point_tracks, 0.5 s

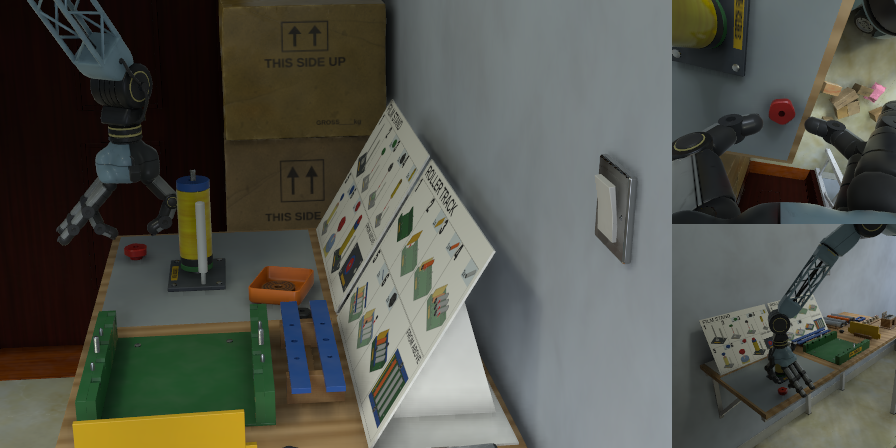R -376 16 2071, 2 95 31, -96 10 -25, 53, tips 0 -39 161, 30 124 158, 0 37 164, -30 124 158. Camera 723, -1 -95 -32
0: (127.1, 169.0, 2.034)
1: (151.6, 229.6, 2.080)
2: (112.1, 233.5, 2.062)
3: (0.000, -0.039, 0.161)
4: (0.030, 0.124, 0.158)
5: (0.000, 0.037, 0.164)
6: (-0.030, 0.124, 0.158)

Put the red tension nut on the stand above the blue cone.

0: (127.6, 172.0, 2.034)
1: (152.0, 232.2, 2.082)
2: (112.4, 236.5, 2.062)
3: (0.000, -0.039, 0.162)
4: (0.030, 0.125, 0.156)
6: (-0.030, 0.125, 0.157)
